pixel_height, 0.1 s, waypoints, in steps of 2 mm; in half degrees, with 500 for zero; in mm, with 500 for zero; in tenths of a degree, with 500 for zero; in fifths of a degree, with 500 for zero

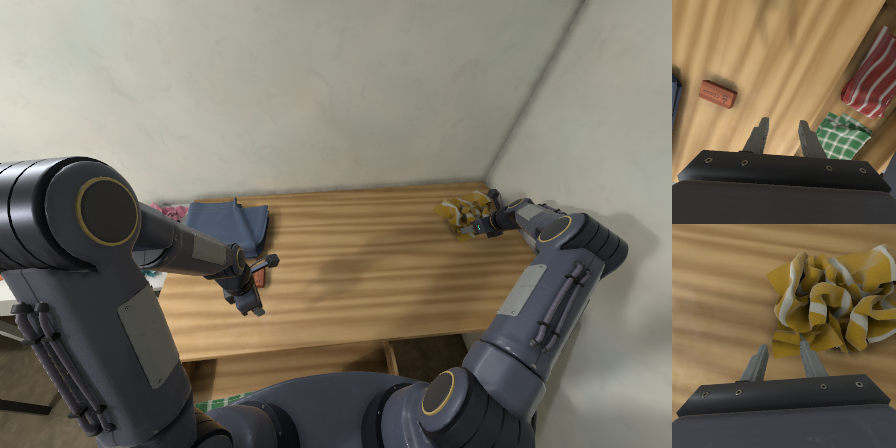R 488 730 602, -17 86 47, 94 0 35, 45. L -210 671 294, 8 100 4, 44 0 -90, 42. Base. Head -6 49. Camera 1596, 0 76 65, 100 0 0

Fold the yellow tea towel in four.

R471230429500501500496 L256302463500501500500 B499500500 E498500
